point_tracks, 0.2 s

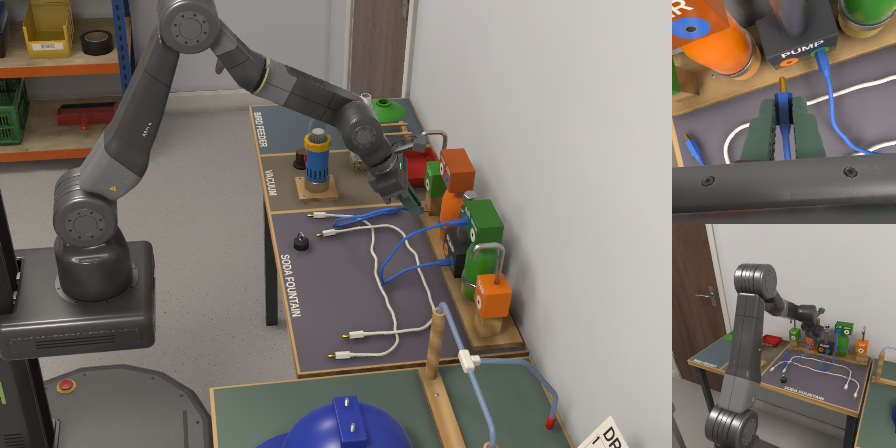R 157 -36 1825, 51 63 58, -5 70 -72, 13. Base. Camera 1209, 3 -80 -60
0: (384.9, 164.7, 1.755)
1: (413.4, 199.3, 1.837)
2: (413.7, 210.7, 1.813)
base: (0.000, 0.000, 0.000)

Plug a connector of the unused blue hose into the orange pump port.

0: (380.3, 193.5, 1.787)
1: (409.0, 227.9, 1.864)
2: (410.6, 234.2, 1.849)
